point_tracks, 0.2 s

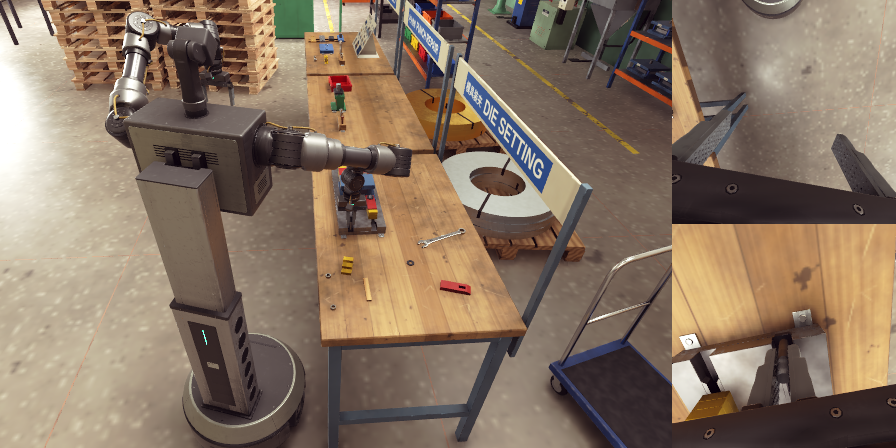R 61 -10 1771, -1 78 62, -100 5 -8, 11. L -491 -515 1784, -1 78 62, -97 -16 18, 110. Base. Camera 1163, 1 -78 -62
0: (350.7, 196.9, 1.697)
1: (353.4, 220.5, 1.773)
2: (346.0, 220.8, 1.770)
10: (213.3, 71.4, 1.709)
11: (203.8, 98.4, 1.795)
12: (232.4, 101.8, 1.772)
base: (0.000, 0.000, 0.000)

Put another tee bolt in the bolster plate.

0: (350.3, 194.4, 1.711)
1: (351.7, 217.9, 1.786)
2: (347.0, 218.1, 1.785)
10: (213.2, 71.4, 1.709)
11: (203.7, 98.4, 1.795)
12: (232.3, 101.8, 1.772)
